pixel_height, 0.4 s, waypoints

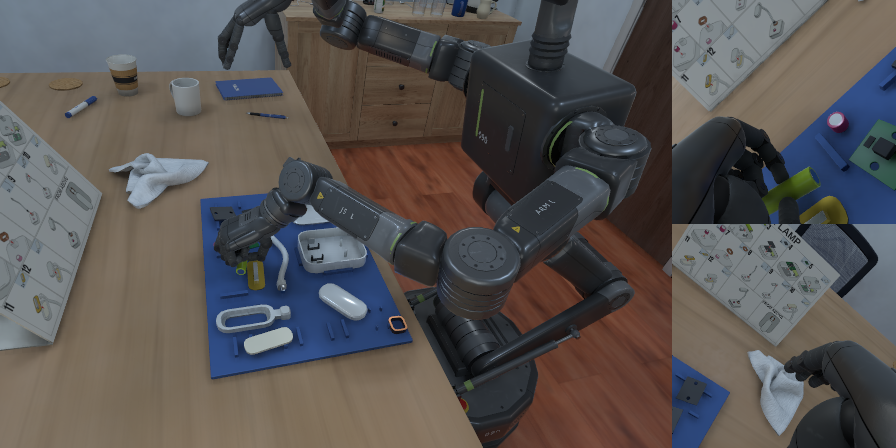R -131 299 878, 0 100 0, -96 0 -27, 96, tips 15 -12 123, 21 106 124, 4 106 125, -13 107 122, -28 104 102. L -131 589 611, -5 100 -1, 99 5 11, 4, tips 18 -31 107, 20 -58 109, 6 -43 69, -10 -40 61, -21 -39 55. Base. Camera 626, 5 62 78, 100 -8 0

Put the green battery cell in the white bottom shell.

R256061327 L295241055496488521496t500492495i501512493m500500496r500499496l500499497 B500500500
